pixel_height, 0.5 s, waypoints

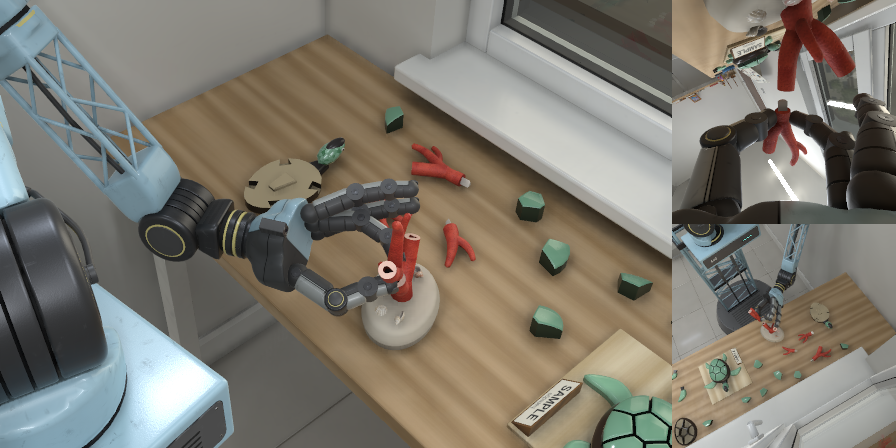R 68 806 735, 96 0 -29, 26 -42 87, 14, tips 0 -21 174, 30 98 175, 0 16 177, -30 95 176. Base. Camera 945, 1 71 71, 100 -1 0

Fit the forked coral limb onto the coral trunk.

R385267131505500496486t500528487i500500500m500460478r500500500 B500500500
